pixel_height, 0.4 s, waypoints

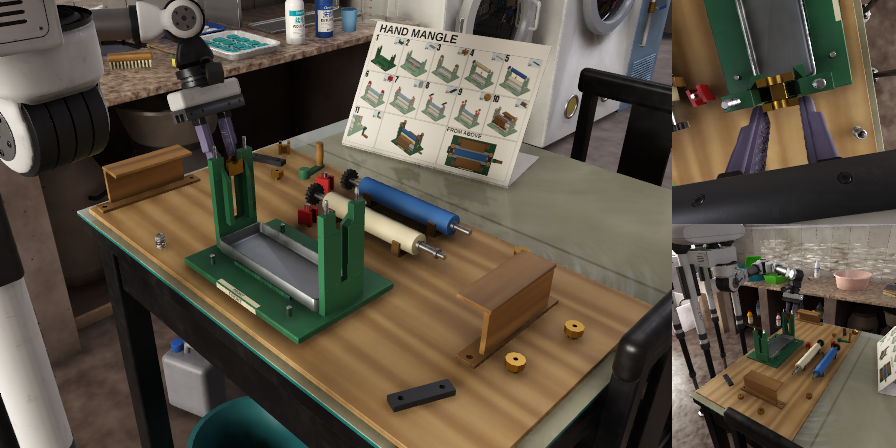R -187 436 995, 24 93 -26, -73 0 -68, 27. Base. Camera 609, 0 49 87, 100 0 0

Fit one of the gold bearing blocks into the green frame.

R223160167500500500473 B500500500
